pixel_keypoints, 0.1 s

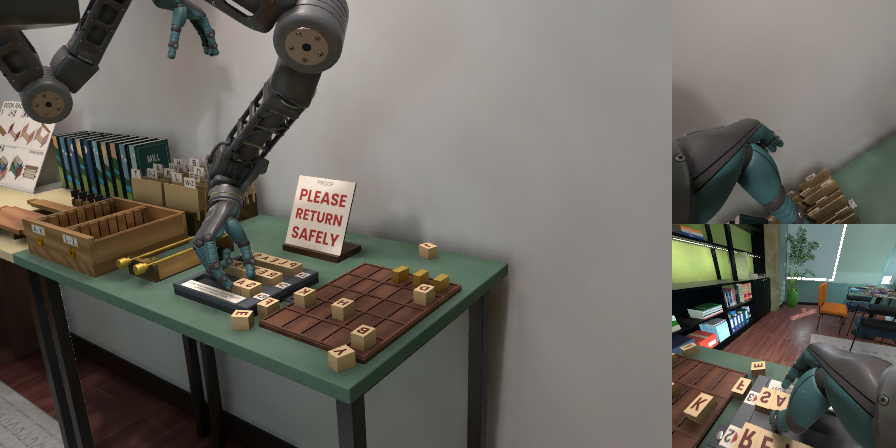R -167 90 1014, 45 89 -4, -62 28 -73, 21, tips 15 22 124, 15 72 126, 6 43 72, -9 40 64. L -319 -385 1326, 6 95 31, -63 27 -73, 96, tips 15 12 123, 21 -106 124, 4 -106 125, -13 -107 122. Camera 1235, -6 -95 -31

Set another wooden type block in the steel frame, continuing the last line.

R376472485414562492395575488t500500500i500499500m500500502r500500502 L350157500
